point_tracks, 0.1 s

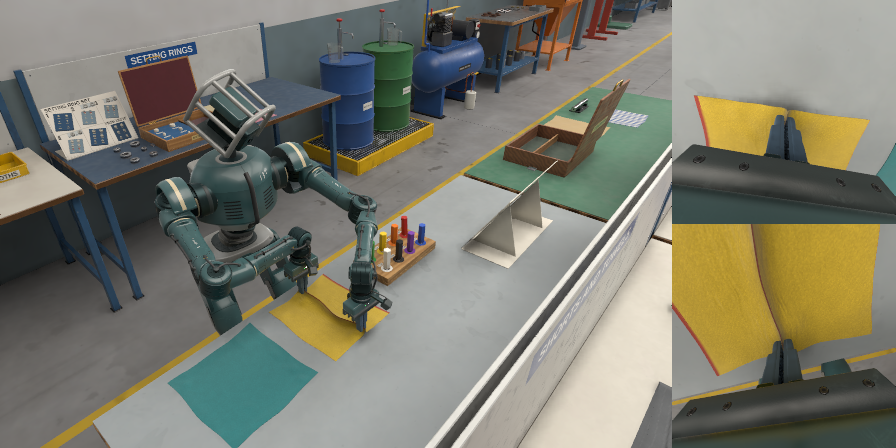R -113 220 1569, 1 85 53, -72 38 -58, 2. L 77 313 1418, 3 83 55, -73 40 -56, 3. Base. Camera 1889, -3 -84 -54
0: (300.0, 259.6, 1.505)
1: (304.3, 286.5, 1.576)
2: (299.3, 289.6, 1.563)
10: (360.3, 295.8, 1.352)
11: (357.7, 327.0, 1.412)
12: (362.8, 323.2, 1.424)
base: (0.000, 0.000, 0.000)

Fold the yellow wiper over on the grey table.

0: (300.5, 255.1, 1.499)
1: (304.2, 282.5, 1.569)
2: (299.7, 285.2, 1.557)
10: (360.7, 291.2, 1.345)
11: (358.1, 322.7, 1.405)
12: (363.1, 319.0, 1.417)
